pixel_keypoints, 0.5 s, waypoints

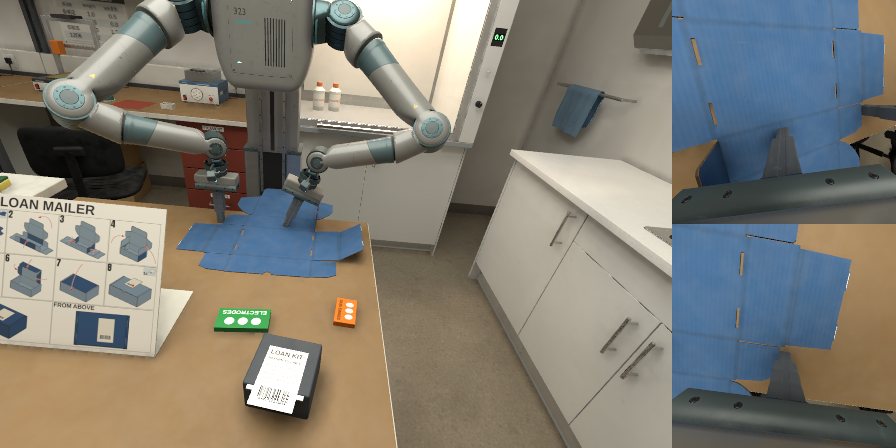R -396 -19 1104, -11 85 52, -99 -9 -6, 0. L -171 -4 1112, -46 76 46, -89 -40 -24, 0. Base. Camera 1388, 9 -85 -52

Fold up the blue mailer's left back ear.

R385430484391479485385478485 L464459504446497503454502505 B500500500
